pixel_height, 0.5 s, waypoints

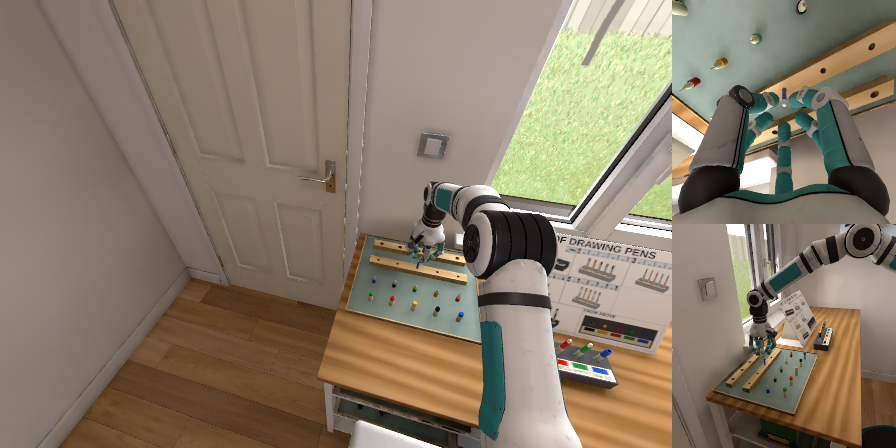R 291 739 645, 0 100 0, 13 0 99, 31, tips 0 -23 147, 22 -7 147, 14 19 147, -14 19 146, -22 -7 147. Base. Camera 845, 0 68 73, 100 0 0

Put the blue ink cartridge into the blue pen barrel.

R420253103500500500501t500500500i500500500m500500500r500500500l499500500 B500500500
